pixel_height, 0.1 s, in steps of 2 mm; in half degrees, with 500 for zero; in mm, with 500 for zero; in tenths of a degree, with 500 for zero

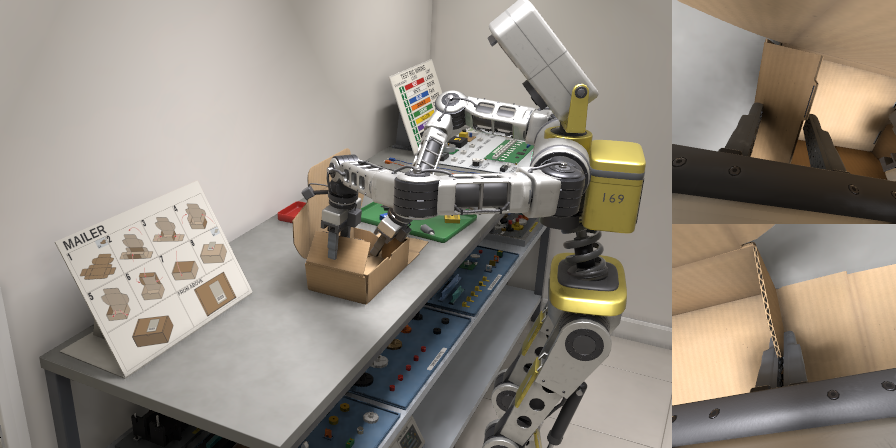R 108 825 1802, -44 87 24, 48 0 88, 2. L 6 731 1604, -8 99 9, 48 -4 88, 46. Base. Camera 1699, 0 38 92, 100 0 0

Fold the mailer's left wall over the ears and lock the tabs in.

R375250436500500500498 L341245484508499512506 B500500500
